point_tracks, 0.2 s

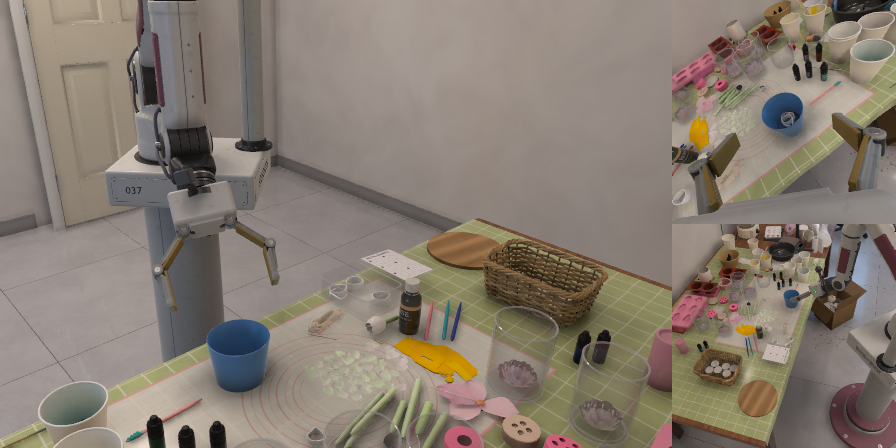R -166 108 851, 31 88 -37, -94 23 -26, 144. Camera 557, 3 -91 -41
0: (206.3, 224.9, 0.895)
1: (277.3, 281.3, 0.872)
2: (169.1, 309.5, 0.830)

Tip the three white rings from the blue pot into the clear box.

0: (209.9, 239.2, 0.887)
1: (281.6, 296.5, 0.864)
2: (172.6, 325.8, 0.822)
